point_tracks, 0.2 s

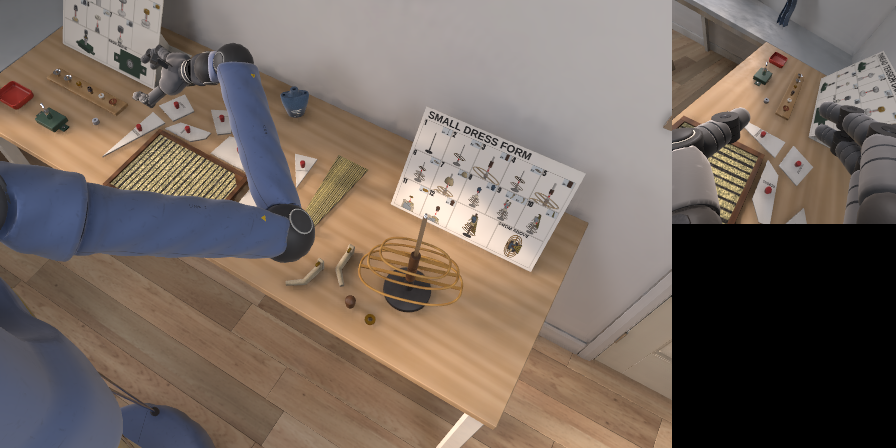R -508 -388 1487, -79 -6 60, 25 -94 22, 79, tips 0 -51 177, 15 50 178, -15 50 179. Base. Camera 2087, 0 -53 -85
0: (172.4, 73.5, 1.415)
1: (138.6, 94.4, 1.476)
2: (150.5, 61.6, 1.498)
3: (0.000, -0.051, 0.177)
4: (0.015, 0.050, 0.178)
5: (-0.015, 0.050, 0.179)
base: (0.000, 0.000, 0.000)

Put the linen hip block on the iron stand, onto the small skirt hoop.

0: (189.7, 74.9, 1.444)
1: (157.3, 93.8, 1.512)
2: (171.7, 62.6, 1.535)
3: (0.000, -0.052, 0.177)
